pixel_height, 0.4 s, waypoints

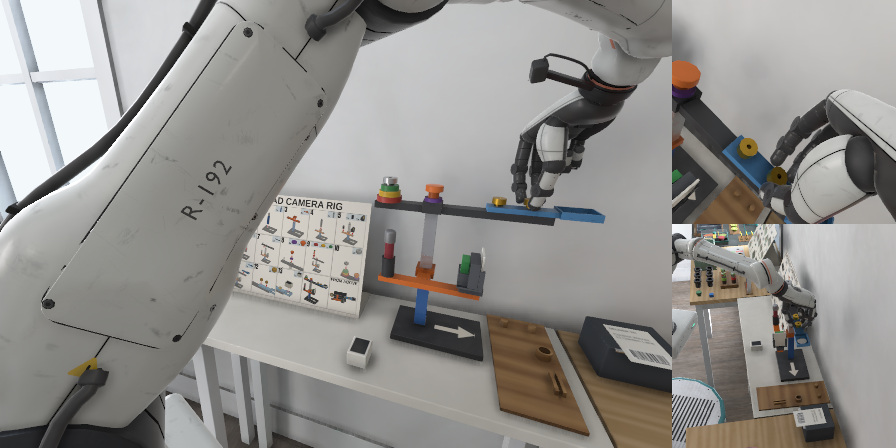R 377 127 560, 1 100 3, 12 -3 99, 20, tips 28 43 176, 32 88 177, 1 80 178, -14 59 88, -30 57 80. Camera 481, 0 31 95, 100 -1 0

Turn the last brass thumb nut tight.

R532196354500500500495t485505499i509487500m512507500r500500499l500500500
